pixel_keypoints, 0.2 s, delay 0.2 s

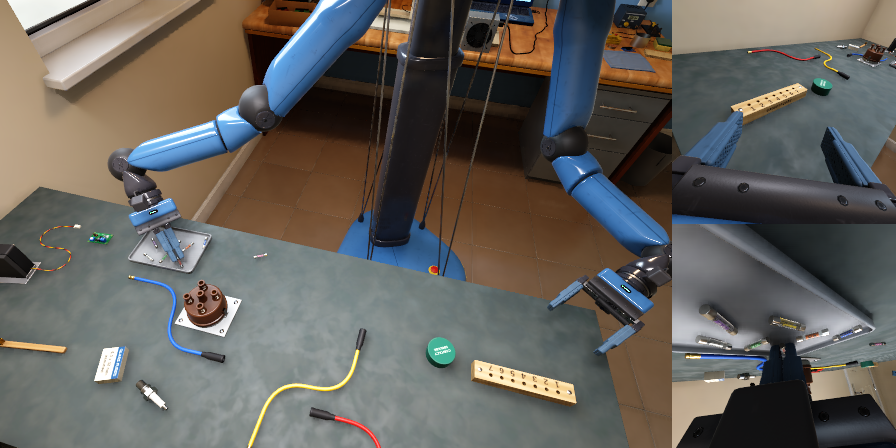R -370 71 831, 40 90 18, 80 -43 42, 6. L 463 195 689, -82 56 -7, -50 -66 55, 94. Base. Camera 708, 3 -66 -75

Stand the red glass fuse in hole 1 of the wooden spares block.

R307456439328535443342525450 B500500500
